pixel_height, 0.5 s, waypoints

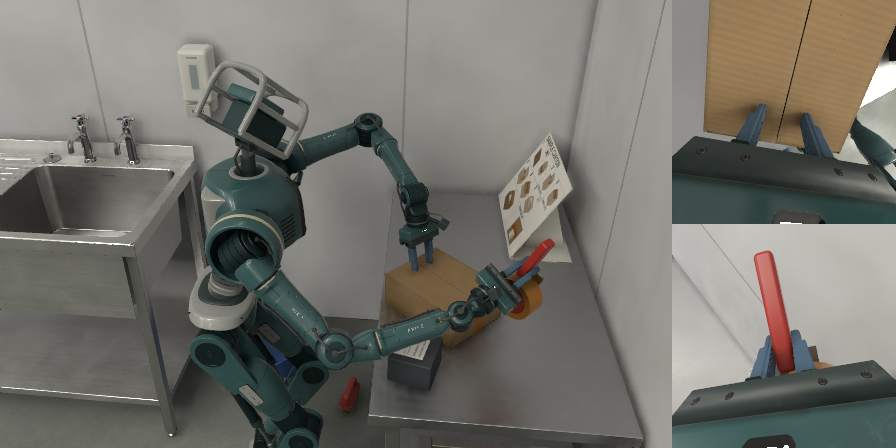R 442 889 1267, 83 -39 40, 55 44 -71, 22. L 224 1056 1532, 13 98 -16, -78 0 -63, 48. Base. Camera 1174, -1 52 86, 100 2 0

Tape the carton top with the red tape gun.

R507248298476499480478 L421265107500500501499 B500500500
